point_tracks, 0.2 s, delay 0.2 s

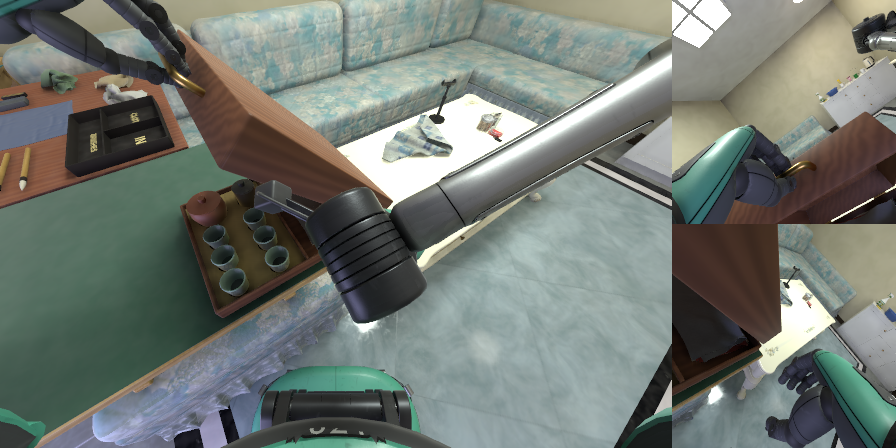R 59 56 354, -1 59 81, 54 -67 50, 45, tips 15 17 124, 21 77 126, 4 77 125, -12 77 121, -28 79 109. L -186 -180 258, 54 16 83, -63 73 28, 0, tips 16 -38 125, 20 -51 125, 4 -53 124, -12 -54 121, -27 -52 109. Base. Head 0 42. Camera 1213, 0 -59 -81
0: (387.6, 210.2, 0.257)
1: (362.4, 274.7, 0.338)
2: (381.3, 243.9, 0.370)
3: (0.015, 0.017, 0.124)
4: (0.021, 0.077, 0.126)
5: (0.004, 0.077, 0.125)
6: (-0.012, 0.077, 0.121)
7: (-0.028, 0.079, 0.109)
10: (-19.0, -56.5, 0.159)
11: (169.7, 75.0, 0.261)
12: (177.2, 59.0, 0.255)
13: (0.016, -0.038, 0.125)
14: (0.020, -0.051, 0.125)
15: (0.004, -0.053, 0.124)
16: (-0.012, -0.054, 0.121)
17: (-0.027, -0.052, 0.109)
base: (0.000, 0.000, 0.000)
head: (-0.001, 0.734)

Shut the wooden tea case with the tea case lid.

0: (387.3, 210.2, 0.257)
1: (362.2, 274.7, 0.338)
2: (381.1, 243.9, 0.370)
5: (0.004, 0.076, 0.125)
10: (-32.1, 17.8, 0.175)
11: (151.7, 113.4, 0.275)
12: (158.0, 98.9, 0.270)
13: (0.018, -0.060, 0.116)
14: (0.020, -0.041, 0.122)
15: (0.004, -0.052, 0.123)
16: (-0.012, -0.051, 0.120)
17: (-0.028, -0.050, 0.108)
head: (0.001, 0.734)
